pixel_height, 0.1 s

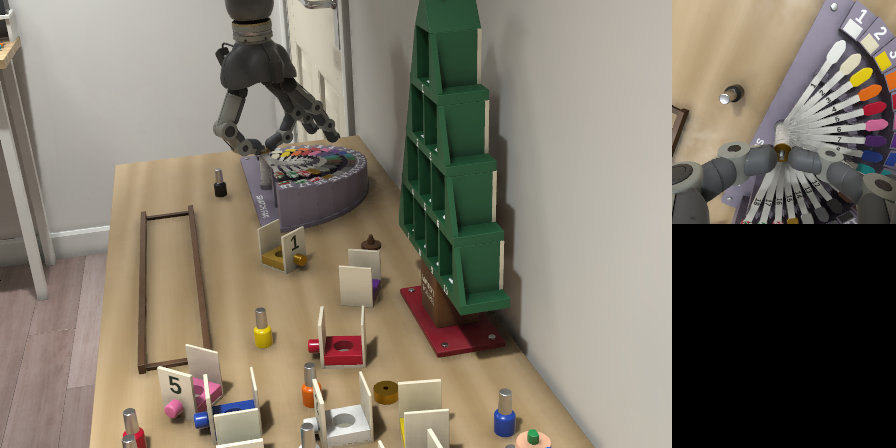R -140 441 1278, 0 100 0, 80 0 60, 9, tips 0 -18 157, 30 113 166, 0 14 161, -30 112 166. Camera 513, -2 41 91, 100 6 0

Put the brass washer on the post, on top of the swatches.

R264149072500501500499i500500500r500500500
